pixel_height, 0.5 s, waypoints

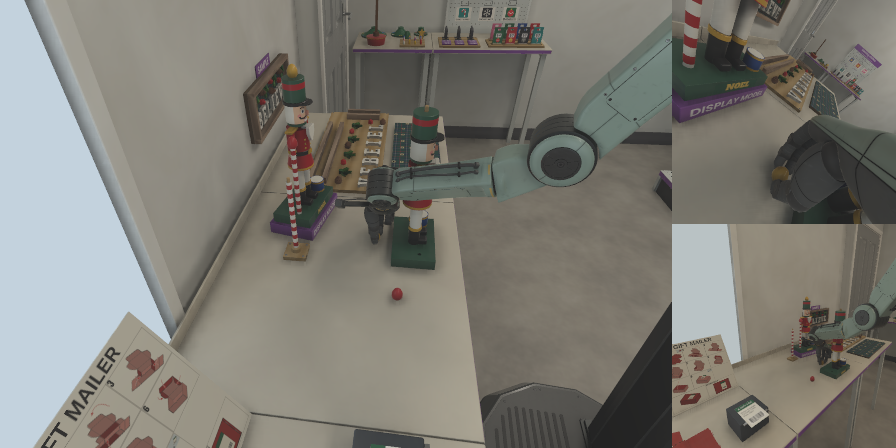R 84 714 888, 0 100 0, 13 0 99, 18, tips 20 37 148, 31 74 150, 8 74 149, -13 49 74. Base. Camera 739, -2 61 80, 100 3 0

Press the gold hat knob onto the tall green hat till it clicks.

R375223061500501501485t501510497i499494498m500495498r500501495 B500500500
